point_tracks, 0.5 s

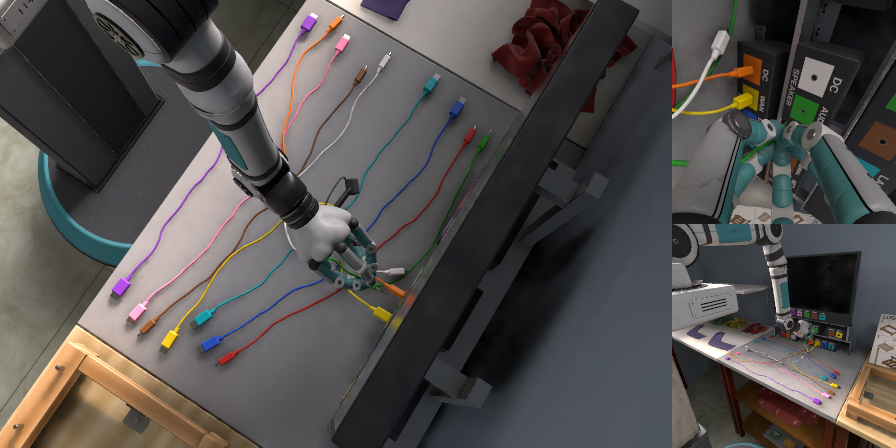R 49 90 1145, 64 68 36, -12 55 -83, 4, tips 0 -17 145, 3 -5 143, 6 6 144, -5 3 144, -16 -1 145. Base. Camera 1274, 1 -22 -98
0: (316.8, 228.1, 1.102)
1: (365.6, 273.6, 1.155)
2: (364.3, 282.9, 1.135)
3: (0.000, -0.017, 0.145)
4: (0.003, -0.005, 0.143)
5: (0.006, 0.006, 0.144)
6: (-0.005, 0.003, 0.144)
7: (-0.016, -0.001, 0.145)
base: (0.000, 0.000, 0.000)

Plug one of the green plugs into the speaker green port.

0: (330.0, 234.0, 1.094)
1: (377.3, 280.5, 1.147)
2: (376.6, 288.9, 1.129)
3: (0.000, -0.005, 0.138)
4: (-0.010, 0.003, 0.133)
5: (-0.006, -0.007, 0.133)
6: (0.007, -0.010, 0.132)
7: (0.003, 0.000, 0.133)
